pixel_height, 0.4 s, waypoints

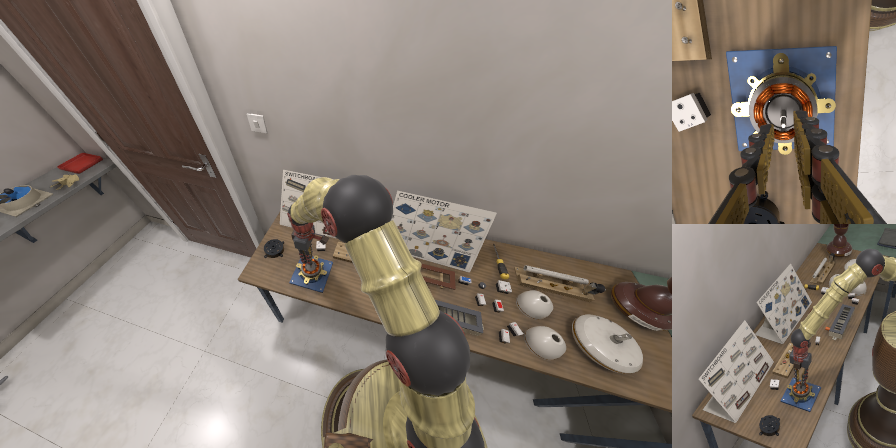R -115 823 502, 0 100 0, -29 0 -96, 20. Base. Camera 958, 0 77 64, 100 0 0

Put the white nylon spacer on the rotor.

R342248141511536523506 B500500500
